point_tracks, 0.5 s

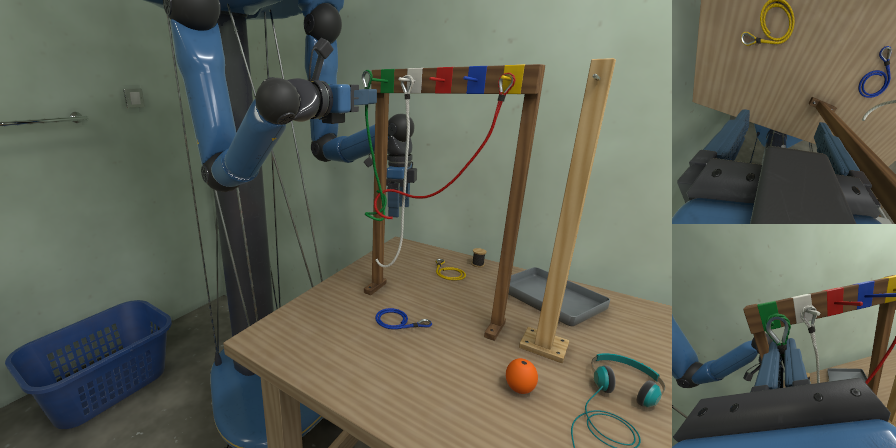R 66 -264 798, 74 -24 63, 67 25 -70, 10. L 182 -47 1108, 4 95 32, -43 31 -85, 94. Base. Camera 547, -1 -94 -35
0: (322.6, 97.8, 0.723)
1: (361.4, 95.4, 0.809)
2: (371.9, 95.6, 0.788)
10: (398.7, 165.1, 1.069)
11: (392.1, 212.2, 1.060)
12: (403.6, 201.4, 1.156)
base: (0.000, 0.000, 0.000)

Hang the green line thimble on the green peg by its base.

0: (323.3, 98.4, 0.732)
1: (363.1, 95.9, 0.814)
2: (370.1, 96.1, 0.801)
10: (399.0, 165.3, 1.069)
11: (392.4, 212.4, 1.059)
12: (403.9, 201.5, 1.156)
